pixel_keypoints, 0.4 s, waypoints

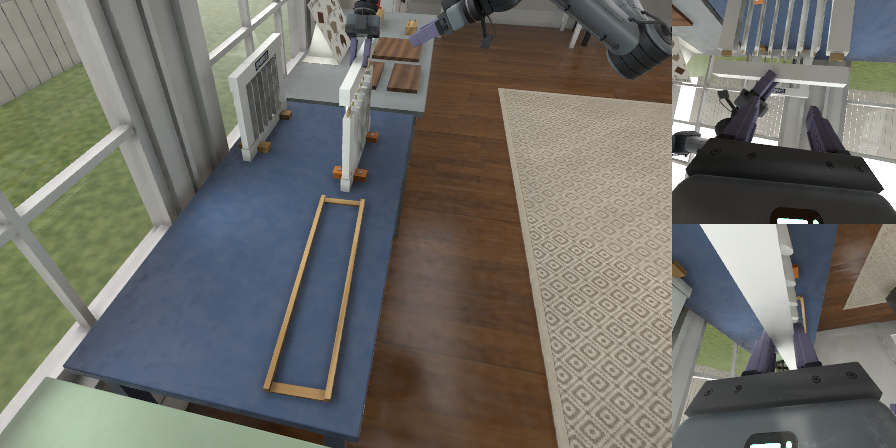R 67 -472 1149, -12 97 22, 97 16 -16, 28. L 214 -472 987, -71 15 69, -49 59 -64, 66. Base. Camera 767, 0 -73 -68

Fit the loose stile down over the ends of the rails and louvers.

R529202511520268508527268512 L628181500
